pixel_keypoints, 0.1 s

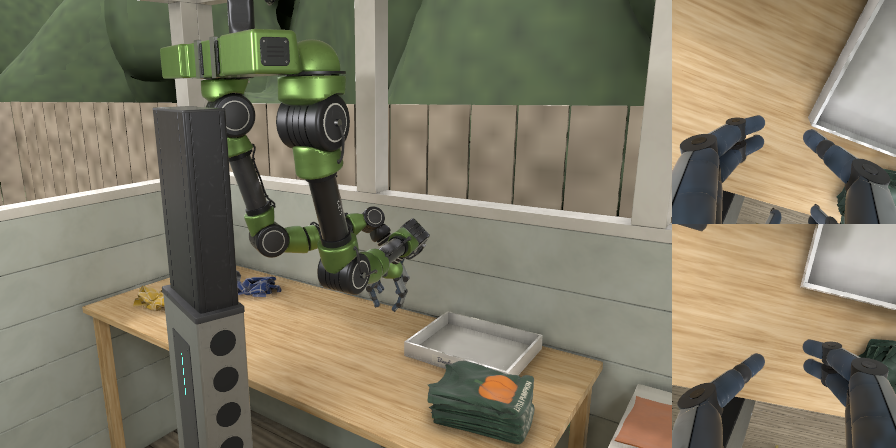R 153 242 1690, -2 97 23, 94 10 -33, 40, tips 0 -29 145, 12 28 146, -12 28 147. L 175 211 1820, -2 97 22, 93 10 -36, 40, tips 0 29 145, 12 -28 147, -12 -28 147. Base. Camera 1659, -2 -97 -25

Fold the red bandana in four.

R550561500538615501559619499t500500500i500500501m500500500 L553542500559597501544593499t500500500i500500500m500500500 B483560529
